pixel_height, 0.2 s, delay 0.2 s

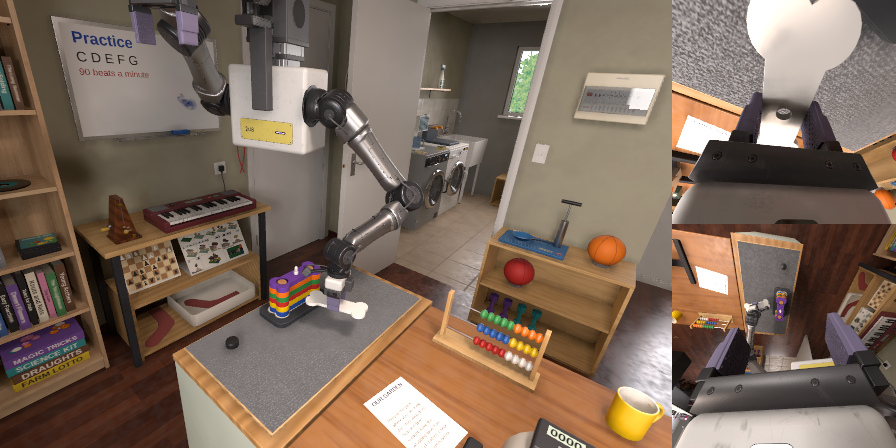R -321 -55 722, 0 100 0, -93 0 38, 94. L 38 642 894, 0 100 0, 34 0 94, 49. Base. Camera 763, 2 39 92, 100 -6 0

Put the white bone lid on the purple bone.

L329287157500465500489 B500500500
